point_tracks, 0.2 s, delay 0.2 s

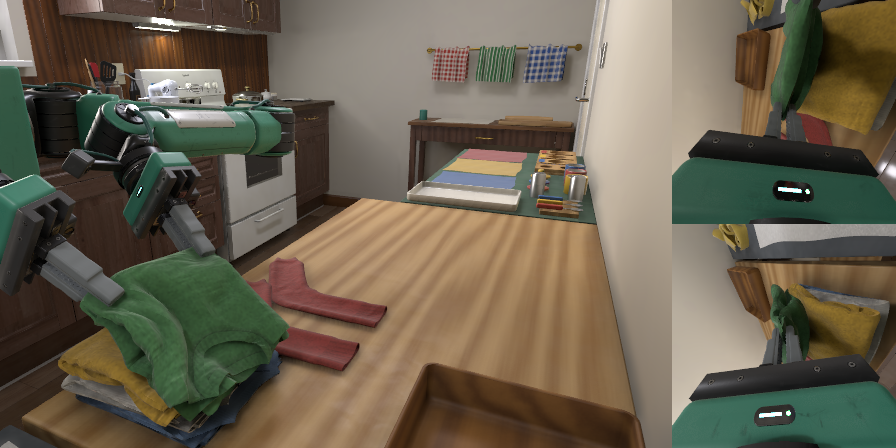R -226 71 451, 78 62 5, -55 66 51, 7. L -166 34 566, 61 73 -30, -56 67 50, 8. Base. Camera 352, -1 -95 -32
0: (2.4, 219.6, 0.445)
1: (108.0, 287.5, 0.445)
2: (99.6, 303.7, 0.458)
10: (150.7, 181.5, 0.601)
11: (194.5, 258.1, 0.573)
12: (203.9, 243.5, 0.559)
base: (0.000, 0.000, 0.000)

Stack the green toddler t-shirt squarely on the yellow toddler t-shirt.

0: (-5.1, 237.4, 0.460)
1: (96.1, 305.5, 0.461)
2: (88.9, 318.6, 0.474)
10: (141.7, 195.8, 0.617)
11: (183.1, 271.9, 0.590)
12: (192.2, 258.6, 0.576)
